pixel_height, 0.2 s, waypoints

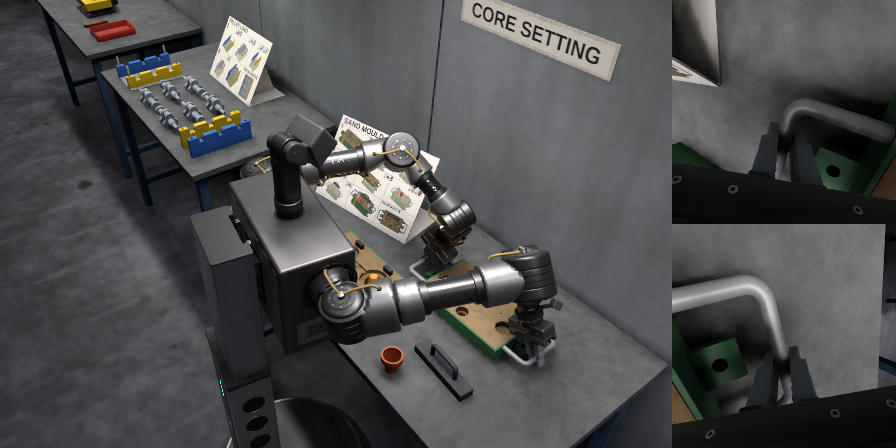R 508 1235 927, 23 91 -34, 55 -41 -73, 14. L 270 1233 1311, -25 91 33, 53 41 -74, 14. Base. Camera 1269, -1 64 77, 100 1 0

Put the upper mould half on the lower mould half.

R539347086499500498486 L426245086501500500487
